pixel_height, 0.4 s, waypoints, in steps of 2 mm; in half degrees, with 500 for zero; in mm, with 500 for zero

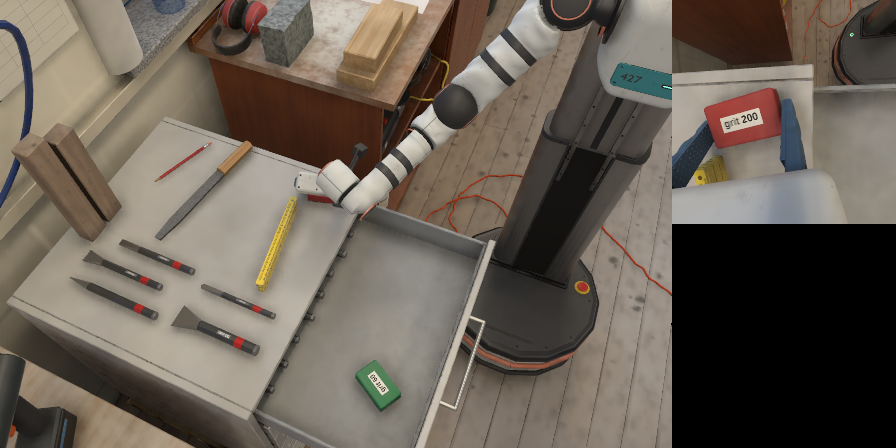R -8 1013 757, 10 86 49, 98 0 -19, 96. Camera 1893, -3 83 55, 100 4 0

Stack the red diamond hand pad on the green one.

R347193439500500500500
